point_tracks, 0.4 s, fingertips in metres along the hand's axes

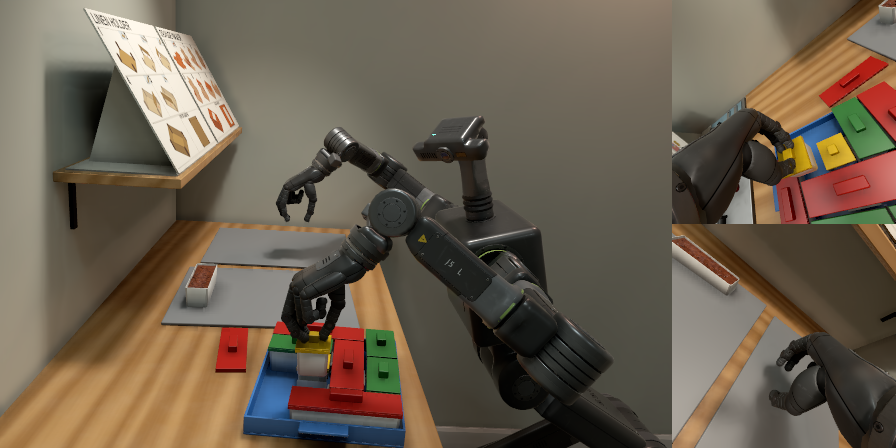R -103 -20 1559, -7 96 26, -100 -6 -5, 36, tips 15 21 125, 24 72 126, 6 72 125, -10 41 66, -21 40 59. L -34 164 894, -7 96 26, 99 4 9, 12, tips 15 -33 124, 24 -59 125, 7 -61 125, -10 -42 59, -22 -41 53. Base. Camera 1365, 7 -97 -25
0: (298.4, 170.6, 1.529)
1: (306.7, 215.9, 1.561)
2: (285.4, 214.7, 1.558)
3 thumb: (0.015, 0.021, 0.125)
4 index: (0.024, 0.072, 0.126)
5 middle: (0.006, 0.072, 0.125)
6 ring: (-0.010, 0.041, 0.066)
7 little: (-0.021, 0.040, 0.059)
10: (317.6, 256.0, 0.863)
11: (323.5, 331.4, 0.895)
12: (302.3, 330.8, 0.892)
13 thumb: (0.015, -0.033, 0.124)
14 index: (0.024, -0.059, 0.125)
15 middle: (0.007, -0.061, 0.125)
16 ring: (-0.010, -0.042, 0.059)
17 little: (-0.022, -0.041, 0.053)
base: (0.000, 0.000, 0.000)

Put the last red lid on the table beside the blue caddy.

6 ring: (-0.010, 0.040, 0.066)
10: (317.0, 259.3, 0.860)
11: (318.9, 334.8, 0.891)
12: (305.7, 334.5, 0.889)
13 thumb: (0.016, -0.039, 0.122)
14 index: (0.023, -0.054, 0.124)
15 middle: (0.007, -0.060, 0.125)
16 ring: (-0.010, -0.041, 0.059)
17 little: (-0.021, -0.041, 0.053)
